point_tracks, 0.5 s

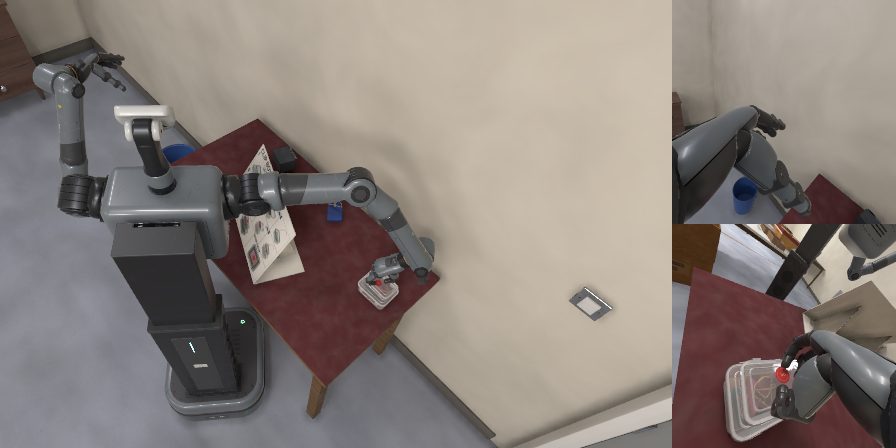R 153 204 1579, -13 56 82, -99 -5 -13, 13, tips 18 26 108, 26 68 109, 6 44 75, -13 40 67. L -695 -485 1448, 65 13 75, 27 88 -39, 96, tips 17 13 122, 29 -106 123, 6 -107 125, -18 -107 121. Base. Camera 1476, 10 -57 -81
0: (386.2, 264.3, 1.481)
1: (383.2, 281.2, 1.581)
2: (374.0, 280.9, 1.577)
3: (0.018, 0.026, 0.108)
4: (0.026, 0.068, 0.109)
5: (0.006, 0.044, 0.075)
6: (-0.013, 0.040, 0.067)
10: (79.2, 57.6, 1.359)
11: (120.9, 86.3, 1.426)
12: (117.8, 59.4, 1.471)
13: (0.017, 0.013, 0.122)
14: (0.029, -0.106, 0.123)
15: (0.006, -0.107, 0.125)
16: (-0.018, -0.107, 0.121)
base: (0.000, 0.000, 0.000)

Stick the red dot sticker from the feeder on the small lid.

0: (387.8, 261.0, 1.465)
1: (385.0, 278.2, 1.566)
2: (374.9, 277.8, 1.561)
3: (0.017, 0.023, 0.109)
4: (0.026, 0.067, 0.109)
10: (79.6, 57.5, 1.359)
11: (121.2, 86.2, 1.426)
12: (118.2, 59.3, 1.471)
14: (0.029, -0.106, 0.124)
base: (0.000, 0.000, 0.001)
